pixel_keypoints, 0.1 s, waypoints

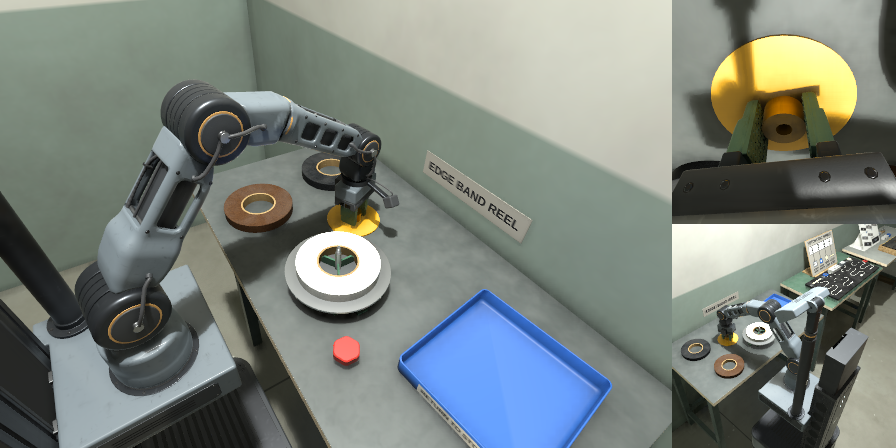R 43 -24 902, -2 75 67, -55 55 -63, 35. Base. Camera 1421, 2 -74 -67

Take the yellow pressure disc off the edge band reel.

R520422500525472508509498491 B501500500
